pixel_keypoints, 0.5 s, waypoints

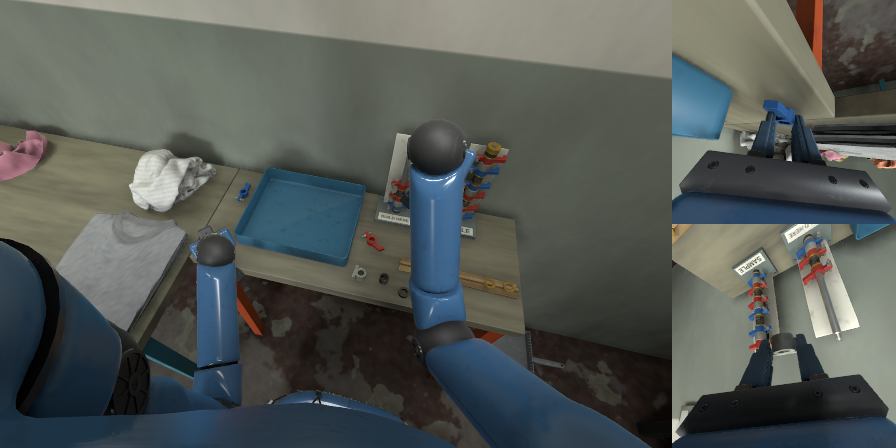R 223 -123 639, 38 -9 92, -84 -44 31, 35. L -338 44 863, -40 -8 91, -83 46 -32, 24. Base. Camera 756, 0 -57 -82

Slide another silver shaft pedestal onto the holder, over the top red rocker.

R587338560594356567571350551 L378532501365530498386515503 B500500500
